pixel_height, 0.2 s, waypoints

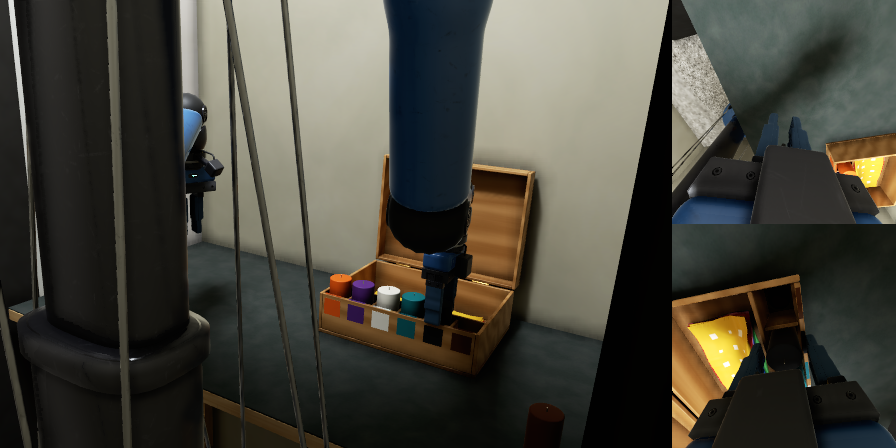R 209 429 964, 0 100 1, -50 1 -86, 60. L -277 325 1087, 0 100 0, 80 0 60, 18. Base. Camera 527, 1 27 96, 100 -4 0

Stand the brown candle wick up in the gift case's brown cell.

R440301115 L189226203 B500500500
